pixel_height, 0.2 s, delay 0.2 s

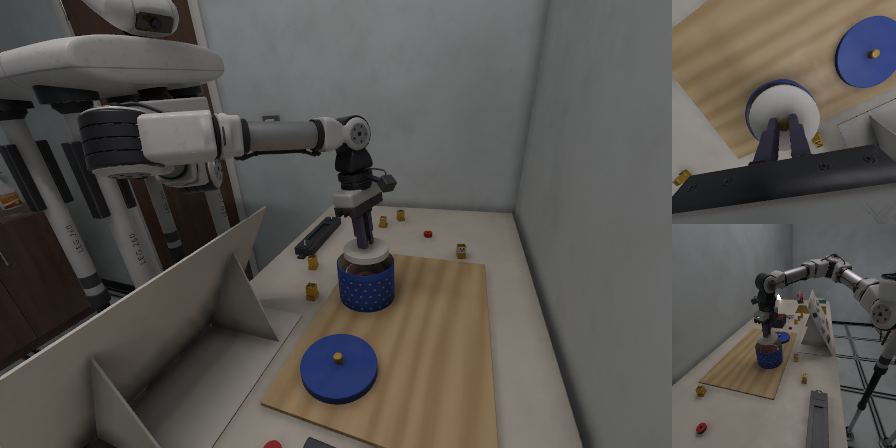R 37 301 581, 9 99 -7, -60 0 -80, 15. Base. Camera 461, -4 40 91, 100 9 0

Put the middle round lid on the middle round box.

R363243144500500500497 B500500500
